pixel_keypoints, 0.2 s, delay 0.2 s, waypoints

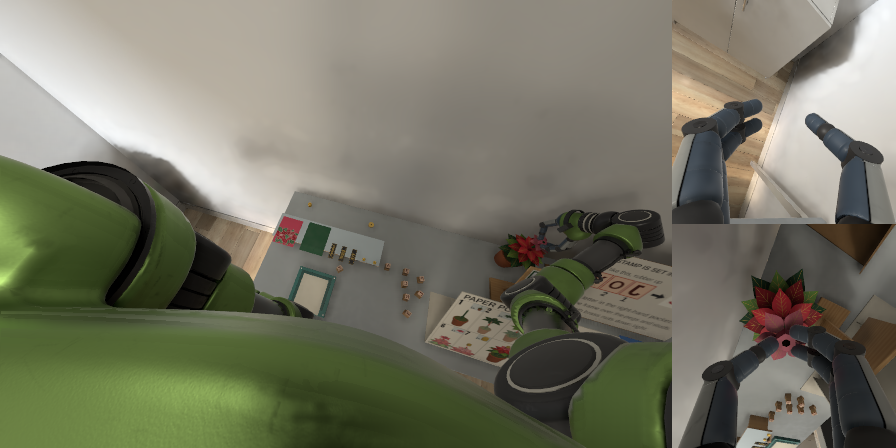R 725 59 778, 2 48 88, 25 85 -47, 12, tips 0 -14 144, 12 14 146, -12 14 147. L -556 47 809, -56 -4 83, 1 -100 -4, 46, tips 0 32 146, 12 -31 147, -12 -31 147. Base. Camera 953, 0 -43 -90

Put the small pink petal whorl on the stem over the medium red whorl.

R737499502703520498707528505t500506497i500493497m500493498 L346523500346502500346534500t500500500i500500500m500500500 B500500500
